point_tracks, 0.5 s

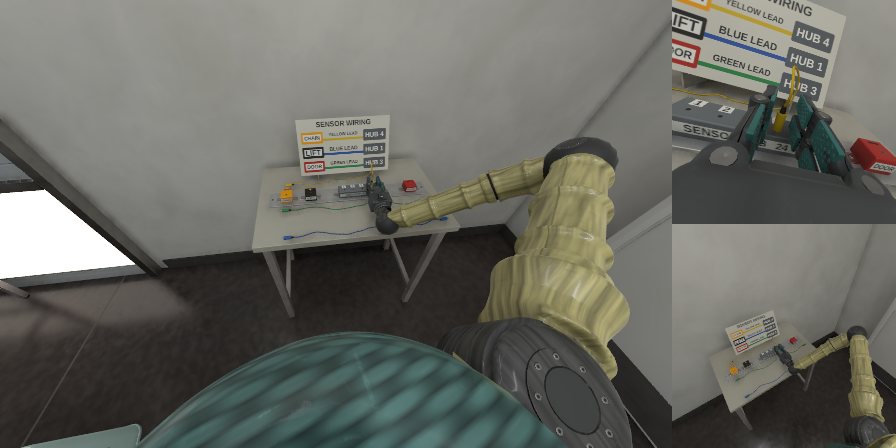R 159 -172 961, -12 -73 67, 99 -8 9, 27. Base. Camera 670, 0 -68 -74
0: (379.0, 201.4, 0.880)
1: (366.6, 183.1, 0.959)
2: (377.4, 182.4, 0.963)
base: (0.000, 0.000, 0.000)

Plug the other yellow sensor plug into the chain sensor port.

0: (376.9, 195.5, 0.822)
1: (364.9, 179.3, 0.911)
2: (376.2, 180.3, 0.918)
